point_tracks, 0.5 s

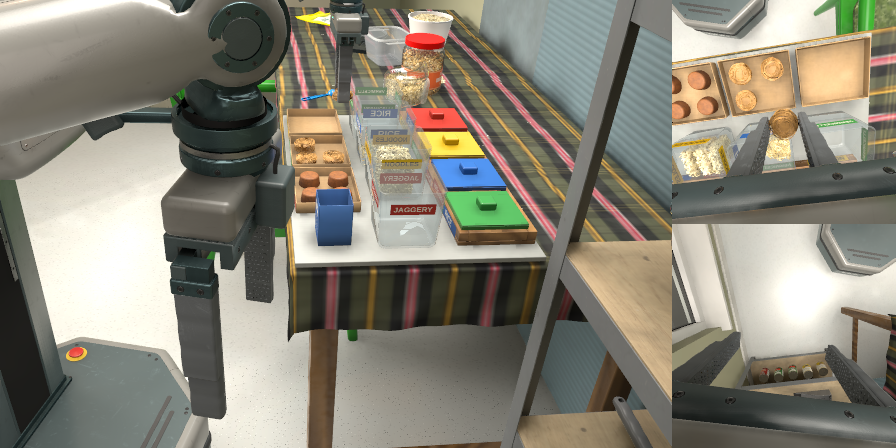R -82 95 529, -4 85 53, 17 -51 84, 128. L 13 -274 1324, -4 85 53, -10 -53 84, 43. Base. Camera 607, 4 -85 -52
0: (229.4, 213.3, 0.466)
1: (205.5, 404.7, 0.467)
2: (259.9, 284.6, 0.592)
10: (343.7, 32.7, 1.261)
11: (339.5, 85.8, 1.351)
12: (342.8, 96.4, 1.298)
base: (0.000, 0.000, 0.000)

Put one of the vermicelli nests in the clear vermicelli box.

0: (230.3, 213.3, 0.467)
1: (206.4, 404.5, 0.467)
2: (260.6, 284.4, 0.592)
10: (388.0, 19.8, 1.333)
11: (381.1, 71.1, 1.422)
12: (385.7, 80.4, 1.371)
